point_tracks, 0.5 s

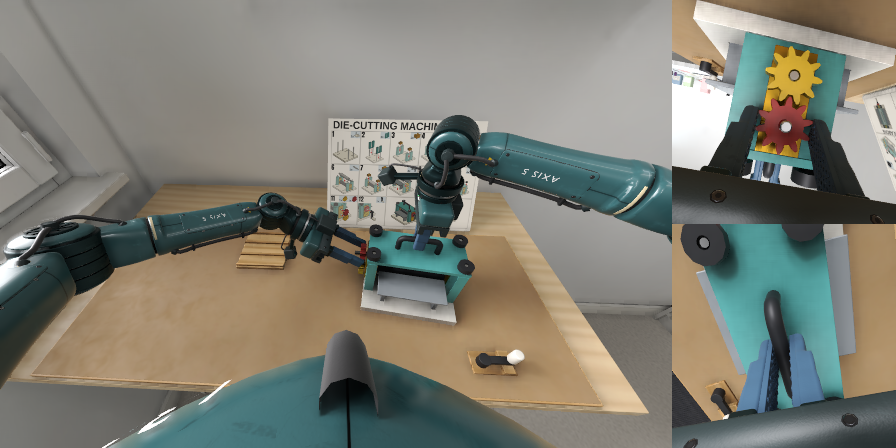R 167 33 501, 1 71 70, 18 -69 70, 11. L 50 62 558, 88 42 20, 18 -70 69, 43. Base. Camera 539, 0 -71 -71
0: (434.8, 191.9, 0.417)
1: (418.8, 245.6, 0.490)
2: (417.9, 234.1, 0.512)
10: (308.7, 228.3, 0.535)
11: (359.1, 240.2, 0.580)
12: (355.7, 262.3, 0.537)
base: (0.000, 0.000, 0.000)

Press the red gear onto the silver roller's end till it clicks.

0: (435.3, 191.5, 0.416)
1: (418.6, 243.2, 0.493)
2: (418.0, 235.7, 0.507)
10: (307.5, 228.0, 0.535)
11: (358.4, 238.0, 0.584)
12: (354.0, 264.5, 0.531)
